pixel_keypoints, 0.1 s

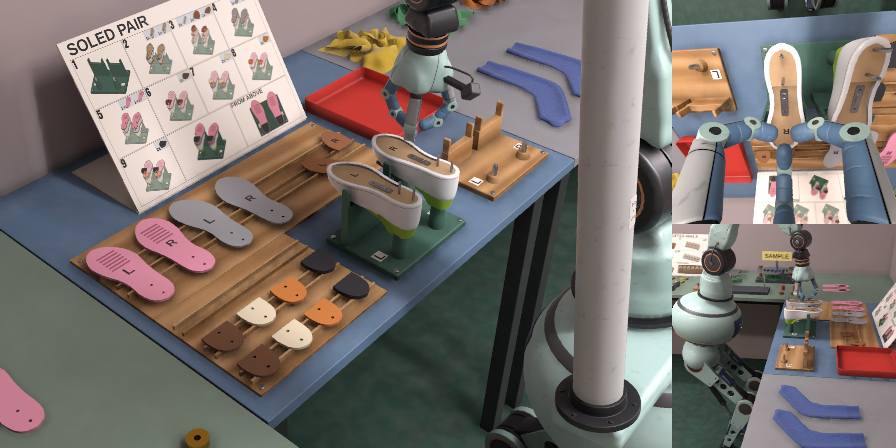R 121 -147 1325, -6 75 66, -96 14 -25, 16, tips 0 -16 133, 14 8 132, -14 9 132. Base. Camera 849, 1 -79 -61

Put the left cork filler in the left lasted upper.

R586256498585354497567357498t500499500i500500500m500500500 B500500500
